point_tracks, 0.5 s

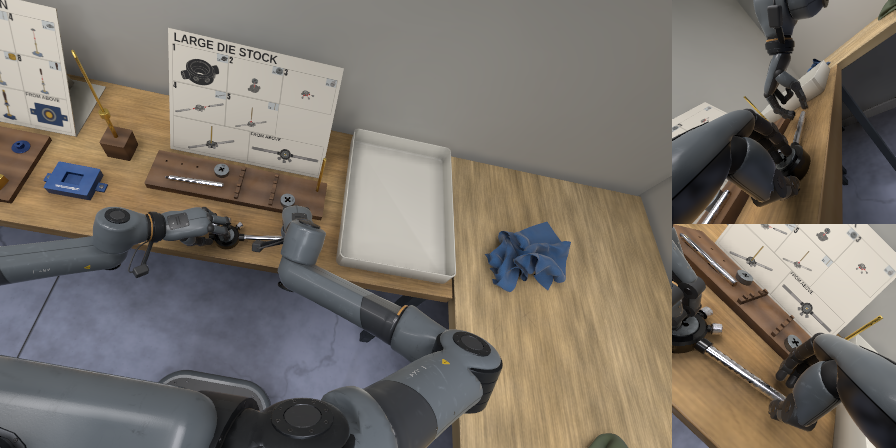R -116 27 930, -17 46 87, -4 -89 46, 26, tips 17 25 123, 25 68 125, 6 68 125, -13 40 67. L -290 32 902, 24 27 93, -90 43 11, 28, tips 17 -25 124, 26 -69 124, 6 -69 124, -13 -40 66. Base. Camera 882, 18 -46 -87
0: (292.0, 210.6, 0.825)
1: (288.4, 242.5, 0.919)
2: (288.7, 225.8, 0.940)
3: (0.017, 0.025, 0.123)
4: (0.025, 0.068, 0.125)
5: (0.006, 0.068, 0.125)
6: (-0.013, 0.040, 0.067)
10: (184.2, 222.7, 0.790)
11: (206.5, 240.5, 0.904)
12: (223.6, 232.0, 0.899)
13: (0.017, -0.025, 0.124)
14: (0.026, -0.069, 0.124)
15: (0.006, -0.069, 0.124)
16: (-0.013, -0.040, 0.066)
base: (0.000, 0.000, 0.000)

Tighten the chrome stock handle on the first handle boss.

0: (291.0, 213.5, 0.839)
1: (287.6, 244.5, 0.933)
2: (287.8, 228.2, 0.954)
3: (0.017, 0.026, 0.123)
4: (0.025, 0.066, 0.125)
5: (0.006, 0.067, 0.125)
6: (-0.013, 0.040, 0.068)
10: (184.8, 224.0, 0.801)
11: (206.2, 241.8, 0.914)
12: (222.0, 234.2, 0.911)
13: (0.016, -0.025, 0.124)
14: (0.025, -0.069, 0.125)
15: (0.006, -0.062, 0.123)
